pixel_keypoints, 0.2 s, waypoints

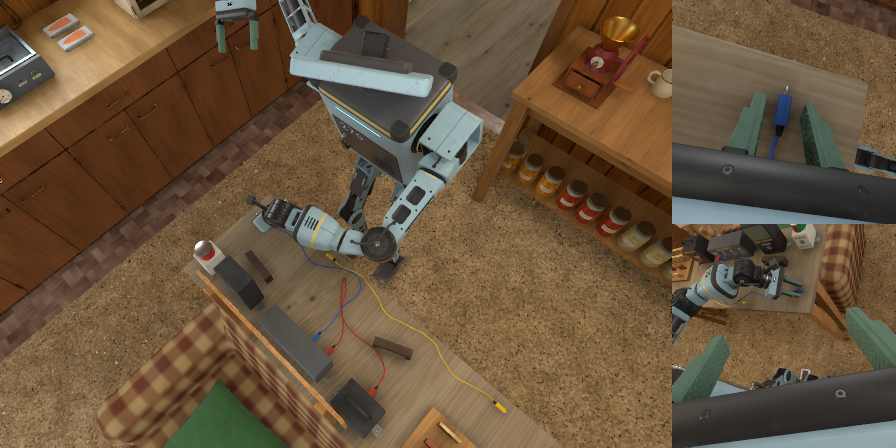R -281 -507 1242, -1 97 24, -87 -13 48, 110. L -254 -26 1477, -42 2 91, 65 -69 32, 34. Base. Camera 1308, -5 -46 -89

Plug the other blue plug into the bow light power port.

R399166500 L435485501430479501419495501 B500500500
